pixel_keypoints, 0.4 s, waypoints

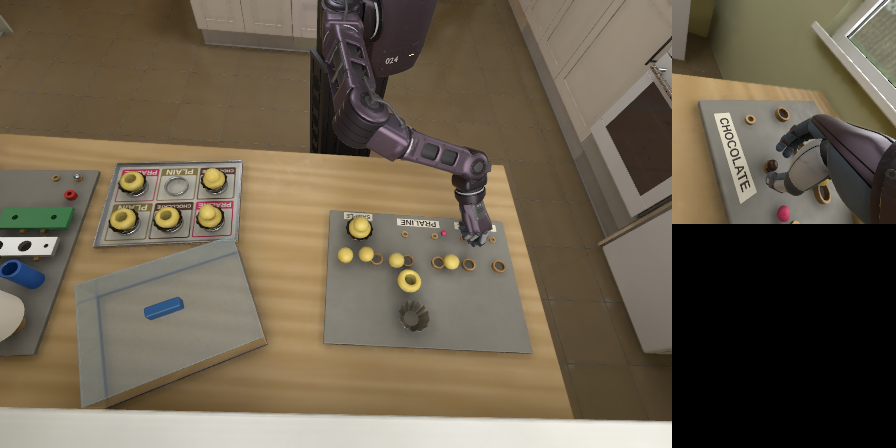R 331 24 848, -7 48 87, 50 77 -39, 28, tips 13 19 105, 19 60 106, 6 59 106, -9 34 55, -18 33 50. Base. Camera 770, 7 -48 -87

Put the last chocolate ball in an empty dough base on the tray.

R649480516622505514634528514t500500500i500500500m500500500r500500499l500500500 B500500500
